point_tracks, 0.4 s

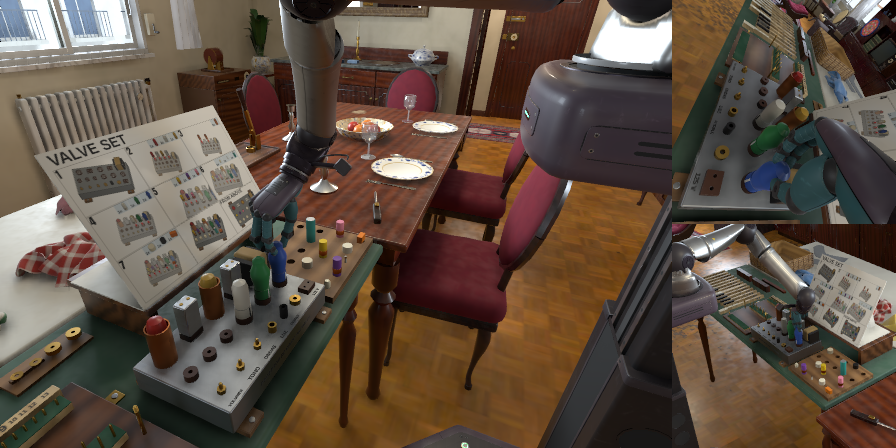R -117 42 745, -5 87 48, -70 31 -65, 16, tips 14 31 123, 24 61 125, 6 63 125, -10 43 56, -22 42 51. Base. Camera 558, 2 -87 -49
0: (274.6, 188.4, 0.687)
1: (283.0, 241.0, 0.757)
2: (268.6, 247.3, 0.734)
3: (0.014, 0.031, 0.123)
4: (0.024, 0.061, 0.125)
5: (0.006, 0.063, 0.125)
6: (-0.010, 0.043, 0.056)
7: (-0.022, 0.042, 0.051)
base: (0.000, 0.000, 0.000)

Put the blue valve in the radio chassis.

0: (273.8, 187.4, 0.686)
1: (279.9, 241.5, 0.750)
2: (271.6, 245.2, 0.737)
3: (0.018, 0.057, 0.113)
4: (0.022, 0.048, 0.120)
5: (0.005, 0.050, 0.119)
7: (-0.021, 0.041, 0.052)
